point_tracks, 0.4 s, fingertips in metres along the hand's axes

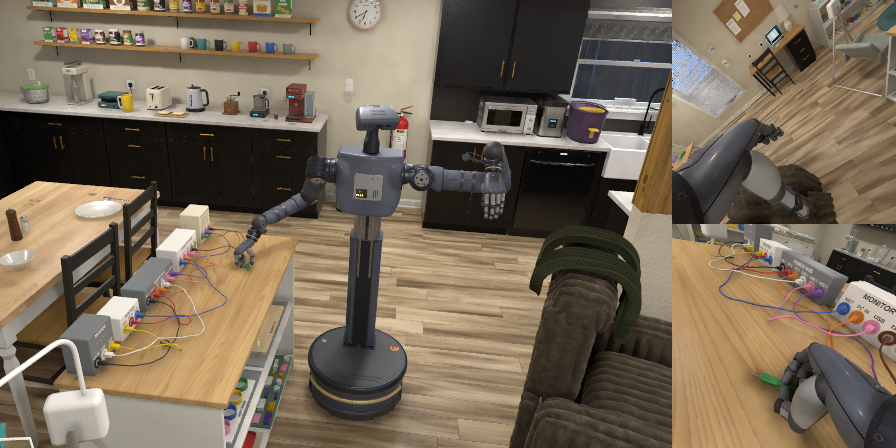R -421 207 2395, 13 99 10, -88 16 -45, 0, tips 17 36 106, 19 53 108, 6 44 72, -10 40 64, -21 40 58. L 554 -53 1905, -4 91 42, 12 -41 90, 96, tips 15 12 123, 21 -106 124, 4 -106 125, -13 -107 122, -28 -104 102. Base. Camera 1198, 4 -91 -42
0: (240.5, 242.1, 2.383)
1: (246.5, 267.0, 2.400)
2: (242.4, 267.9, 2.391)
3 thumb: (0.017, 0.036, 0.106)
4 index: (0.019, 0.053, 0.108)
5 middle: (0.006, 0.044, 0.072)
6 ring: (-0.010, 0.040, 0.064)
7 little: (-0.021, 0.040, 0.058)
10: (489.9, 178.0, 1.855)
11: (482.5, 202.7, 1.958)
12: (486.9, 214.8, 1.853)
13 thumb: (0.015, 0.012, 0.123)
14 index: (0.021, -0.106, 0.124)
15 middle: (0.004, -0.106, 0.125)
16 ring: (-0.013, -0.107, 0.122)
17 little: (-0.028, -0.104, 0.102)
base: (0.000, 0.000, 0.000)

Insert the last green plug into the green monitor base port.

0: (240.5, 240.7, 2.380)
1: (246.5, 265.6, 2.397)
2: (242.3, 266.5, 2.388)
3 thumb: (0.018, 0.039, 0.104)
4 index: (0.020, 0.049, 0.105)
5 middle: (0.006, 0.044, 0.068)
6 ring: (-0.010, 0.040, 0.060)
7 little: (-0.021, 0.040, 0.055)
